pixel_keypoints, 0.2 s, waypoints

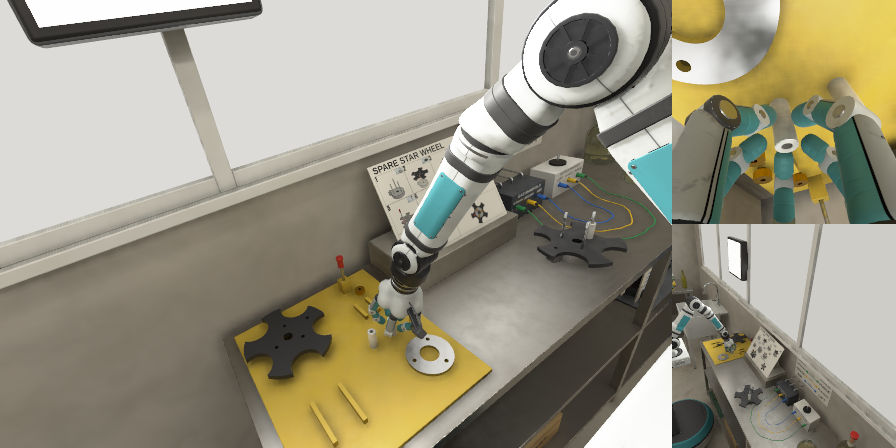R 138 237 808, -5 73 69, -76 -48 45, 32, tips 0 -24 147, 23 -8 146, 14 19 146, -14 19 147, -22 -7 147. Base. Camera 1489, -16 -86 -48

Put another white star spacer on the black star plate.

R564602503565655501545633504t500499499i500500500m500500500r500500500l499499500 B500500500
